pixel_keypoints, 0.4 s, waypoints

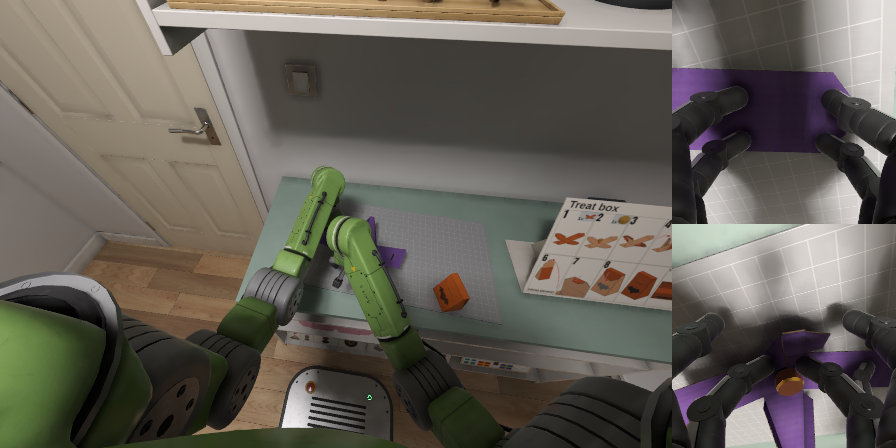R 52 130 734, 10 41 90, -89 -37 26, 82, tips 18 -49 147, 18 49 147, -18 16 147, -18 -15 147. L -21 39 845, 1 59 81, -90 -36 26, 50, tips 18 33 146, 18 -33 147, -18 -33 147, -18 33 147. Base. Camera 1526, 0 -59 -81

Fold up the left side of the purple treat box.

R515545501531573503502554499t500500500i500500500m500510501r500489500 L492485504483511505503524502t500500500i500497501m500500500r500501501 B500500500
